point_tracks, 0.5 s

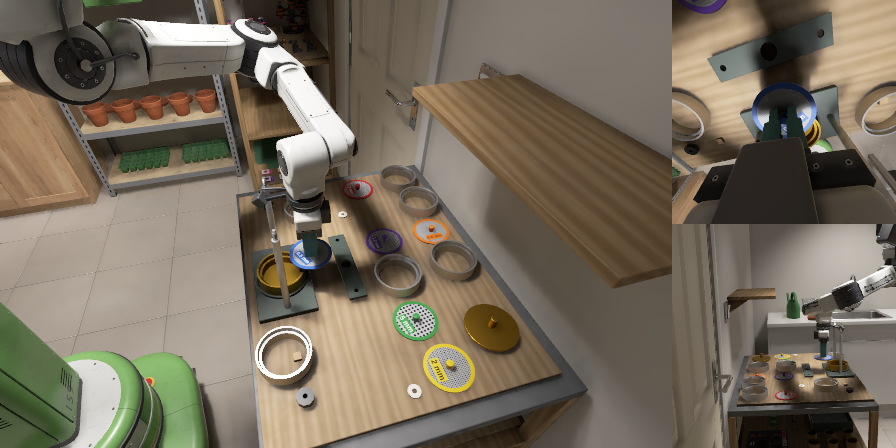R -55 51 772, 2 74 67, 14 66 -73, 12. Base. Camera 658, -2 -74 -67
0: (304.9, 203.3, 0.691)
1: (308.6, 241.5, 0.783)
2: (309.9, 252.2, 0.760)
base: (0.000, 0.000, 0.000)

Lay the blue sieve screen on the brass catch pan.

0: (269.9, 214.7, 0.686)
1: (277.1, 253.8, 0.774)
2: (278.3, 260.6, 0.759)
